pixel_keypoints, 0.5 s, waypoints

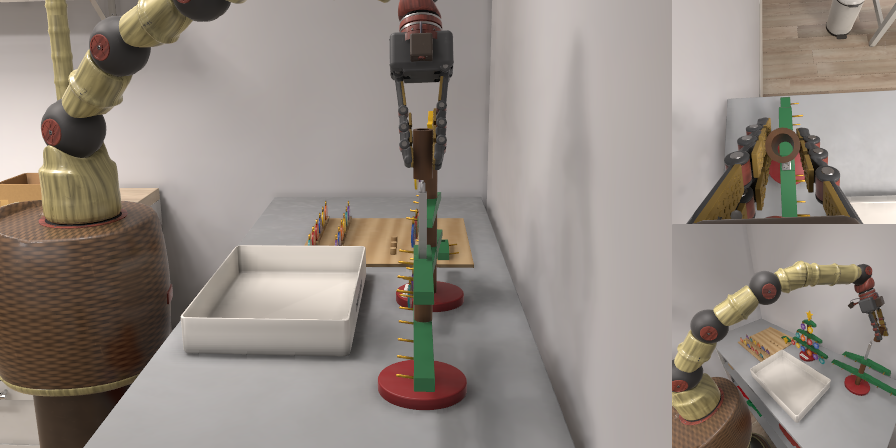R 124 -103 1084, -1 97 -25, -99 1 11, 27. Base. Camera 1410, -3 -96 -26

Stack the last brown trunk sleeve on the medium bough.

R584289521599402522571403521 B500500500
